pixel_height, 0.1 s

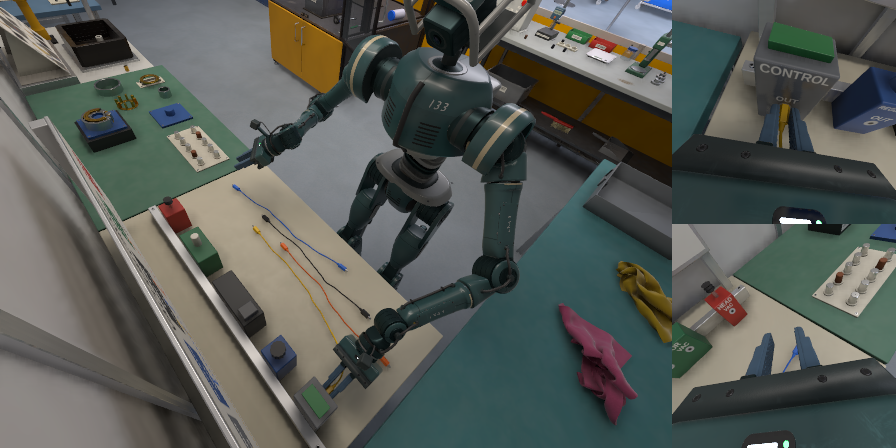R -256 712 791, -83 56 -3, -3 1 100, 30. L 70 796 124, -61 57 -55, -66 2 75, 15. Base. Camera 855, 8 79 61, 99 -10 0

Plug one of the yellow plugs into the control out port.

R239161143 L330387059500500500516 B500500500
